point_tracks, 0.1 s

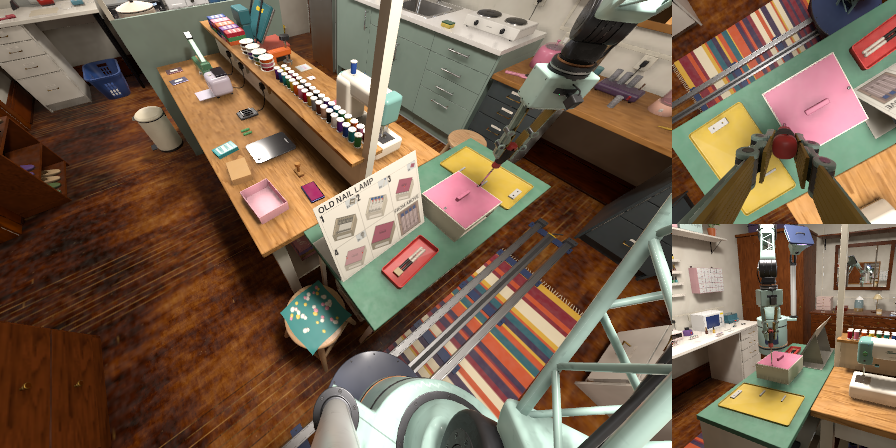R 571 -247 751, 0 55 83, -100 -5 4, 31. Base. Camera 1565, 0 -55 -84
0: (531.3, 115.4, 0.651)
1: (513.1, 149.8, 0.751)
2: (497.5, 149.2, 0.752)
base: (0.000, 0.000, 0.000)

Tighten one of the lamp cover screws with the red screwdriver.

0: (533.5, 112.6, 0.645)
1: (509.5, 146.8, 0.747)
2: (504.4, 147.9, 0.744)
